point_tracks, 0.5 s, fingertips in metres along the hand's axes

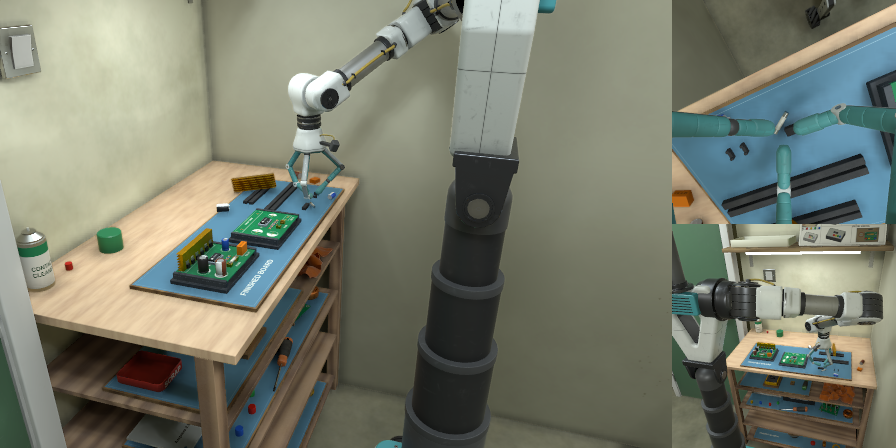R -63 -57 1413, 1 90 44, -94 16 -30, 21, tips 0 -17 167, 15 9 167, -15 9 167. Base. Camera 567, 3 -91 -42
0: (309.5, 157.9, 1.360)
1: (318.6, 200.2, 1.419)
2: (303.5, 202.5, 1.406)
3 thumb: (0.000, -0.017, 0.167)
4 index: (0.015, 0.009, 0.167)
5 middle: (-0.015, 0.009, 0.167)
base: (0.000, 0.000, 0.000)

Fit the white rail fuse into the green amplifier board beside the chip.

0: (310.9, 162.3, 1.371)
1: (319.6, 204.1, 1.430)
2: (305.0, 206.6, 1.416)
3 thumb: (0.000, -0.017, 0.168)
4 index: (0.015, 0.009, 0.168)
5 middle: (-0.015, 0.009, 0.168)
